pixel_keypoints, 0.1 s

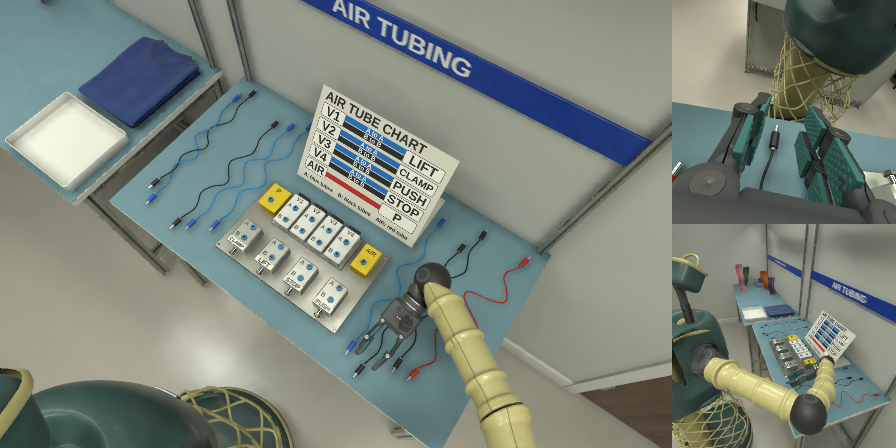R 85 313 1073, -61 78 13, -73 -61 31, 38. Base. Camera 1191, 0 -43 -90

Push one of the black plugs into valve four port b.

R564642513542710508524685508 B500500500
